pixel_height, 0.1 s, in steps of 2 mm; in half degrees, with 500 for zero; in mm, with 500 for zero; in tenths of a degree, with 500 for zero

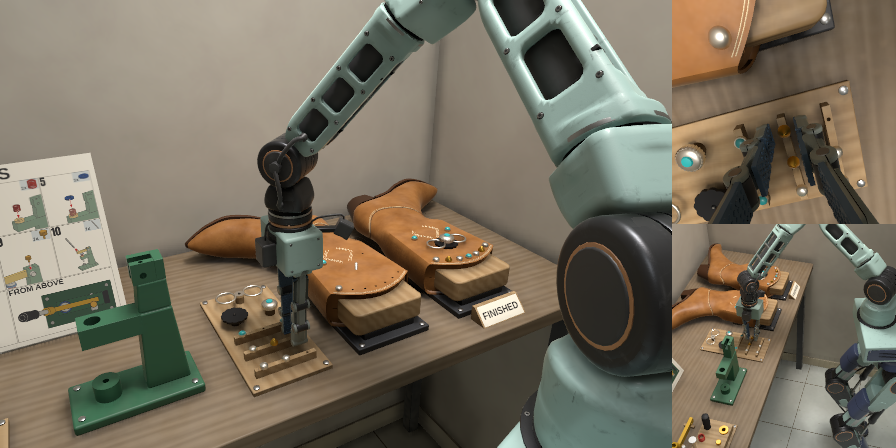R -67 504 700, -1 100 1, 48 1 -88, 24. Base. Camera 1345, 0 42 91, 100 0 0

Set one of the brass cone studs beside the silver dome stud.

R293326421500500500476
